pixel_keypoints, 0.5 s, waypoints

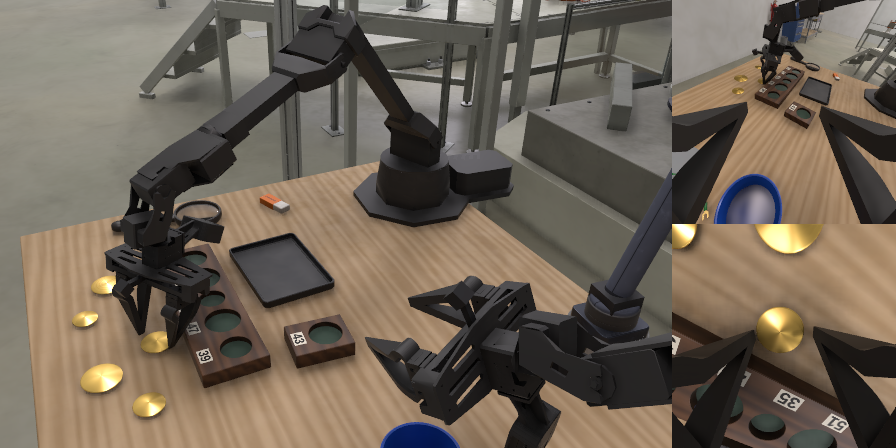R -238 144 864, -8 92 39, -86 -26 44, 53. L 60 97 615, -68 -6 73, 66 -48 58, 66. Camera 1400, 0 -86 -51

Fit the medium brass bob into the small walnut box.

R319542498343677498301648501 L672688500
